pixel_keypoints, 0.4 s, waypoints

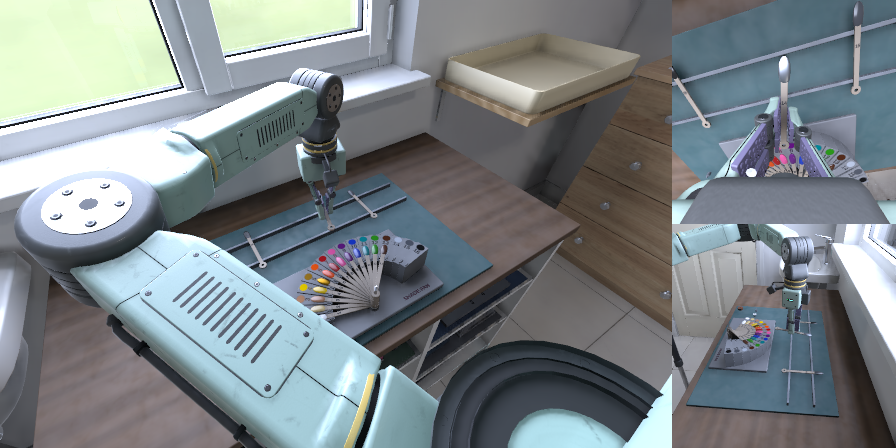R -24 -37 677, 3 71 71, 96 -22 17, 7. Base. Camera 546, -3 -71 -70

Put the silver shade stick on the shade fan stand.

R526432341519508368530510355 B500500500
